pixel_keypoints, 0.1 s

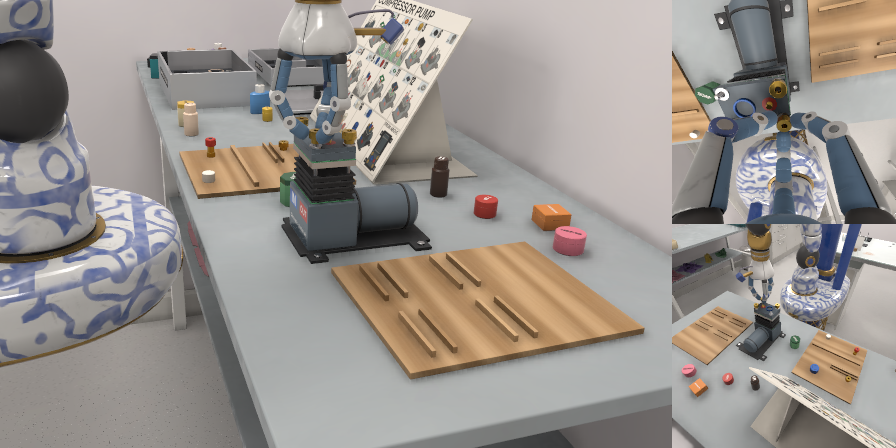R -23 -118 865, -2 92 40, -34 37 -87, 18, tips 0 -18 145, 11 11 148, -15 8 146. Base. Camera 406, 3 -92 -40

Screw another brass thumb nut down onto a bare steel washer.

R481205501479350499482361502t500501500i498495498m501500500 B500500500
